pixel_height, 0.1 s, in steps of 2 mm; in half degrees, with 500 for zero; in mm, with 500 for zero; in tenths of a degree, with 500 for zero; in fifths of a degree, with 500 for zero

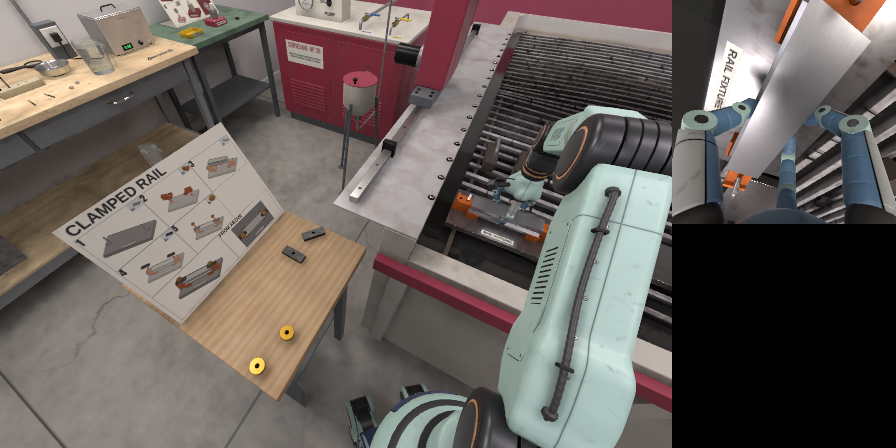R 518 612 525, 3 100 -1, 51 0 86, 44, tips 0 -39 146, 19 17 143, -18 17 144. Base. Head -12 52. Camera 1512, 0 79 62, 100 0 0

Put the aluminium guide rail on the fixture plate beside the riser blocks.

R504212449500500500529t500480505i526511508m472513507 B500500500 E500499
